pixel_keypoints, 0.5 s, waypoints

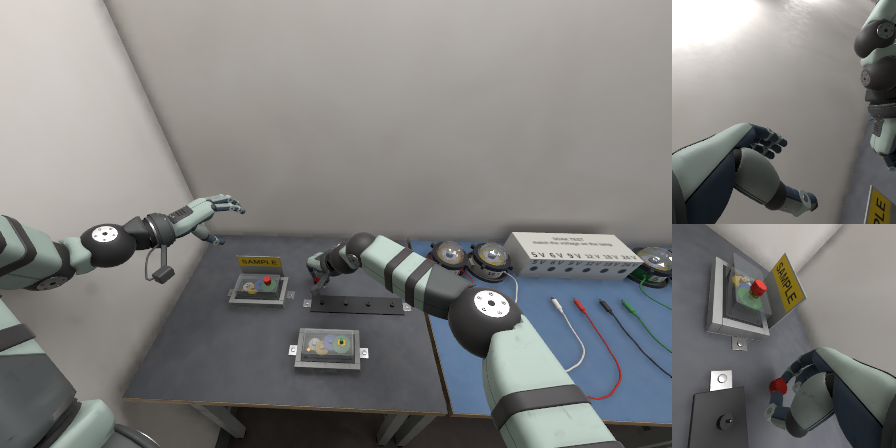R -52 159 715, -2 75 66, -62 -52 58, 7, tips 14 25 90, 15 51 92, 5 37 56, -8 35 50. L -231 3 554, 43 26 86, -51 86 -1, 67, tips 12 1 104, 17 -79 105, 3 -79 105, -11 -79 102. Base. Camera 628, 0 -75 -66

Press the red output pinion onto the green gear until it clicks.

R509566335510616358503610349t500503499i501496499m500500501r500500500 L341474499385524500403477500t500500500i500500500m500500500r500500500 B500500500
